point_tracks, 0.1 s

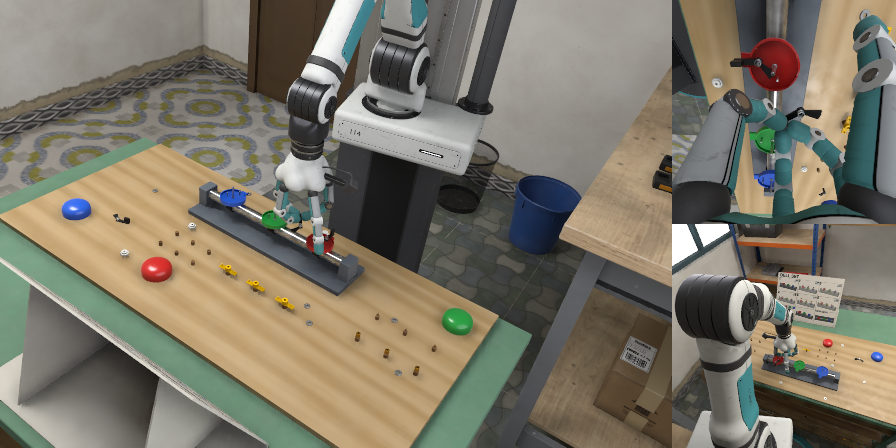R -71 -9 1191, -12 81 58, -99 -4 -15, 4, tips 0 -9 133, 94 -31 143, 7 8 134, -7 7 134, -93 -30 143. Base. Camera 812, 12 -80 -58
0: (304.1, 165.5, 1.122)
1: (304.8, 218.4, 1.193)
2: (292.8, 218.0, 1.189)
3: (0.000, -0.009, 0.133)
4: (0.094, -0.031, 0.143)
5: (0.007, 0.008, 0.134)
6: (-0.007, 0.007, 0.134)
7: (-0.093, -0.030, 0.143)
base: (0.000, 0.000, 0.000)

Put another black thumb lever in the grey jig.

0: (296.7, 152.3, 1.159)
1: (296.6, 204.9, 1.228)
2: (287.3, 202.4, 1.232)
3: (0.000, -0.005, 0.130)
5: (0.003, 0.004, 0.131)
6: (-0.003, 0.005, 0.132)
